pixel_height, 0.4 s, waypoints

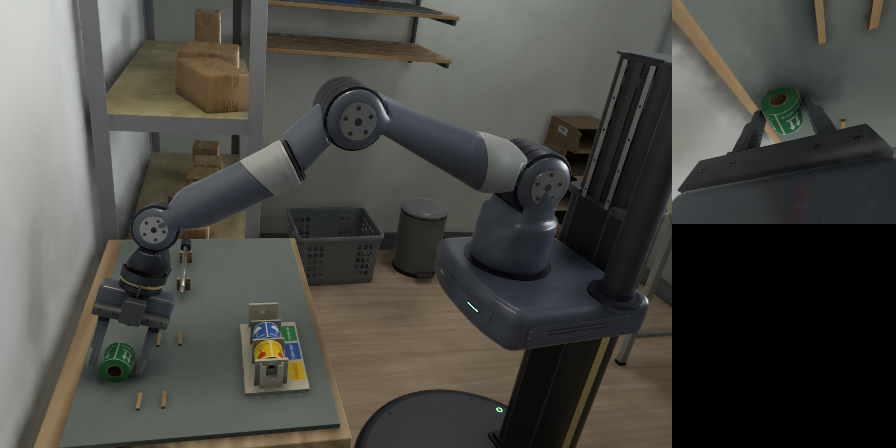R -287 589 677, -23 92 -32, 95 29 14, 58. Base. Camera 625, 4 43 90, 100 -9 0

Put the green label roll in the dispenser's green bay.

R117360036499500499483
